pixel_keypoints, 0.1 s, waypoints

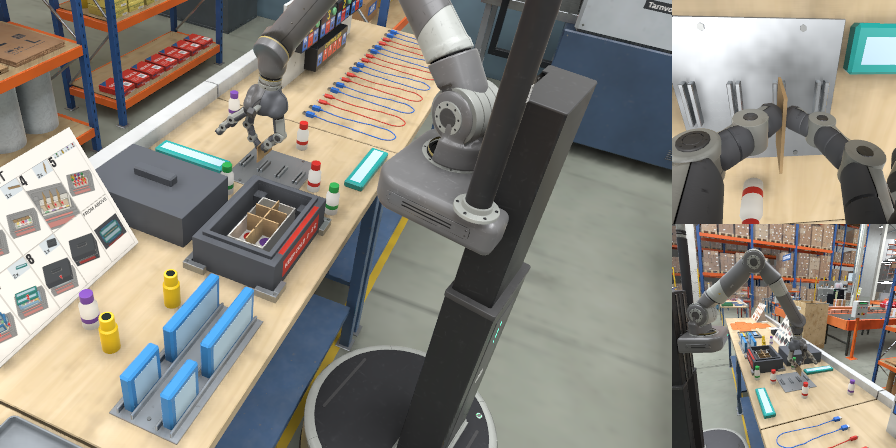R -204 -222 1653, -19 75 63, -89 -40 20, 0, tips 0 -12 175, 30 115 165, 0 9 177, -30 112 167. Base. Camera 965, 12 -78 -61

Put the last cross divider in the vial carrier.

R428311434425375436421369439t500510496i500487508m500486494r500490506 B500500500
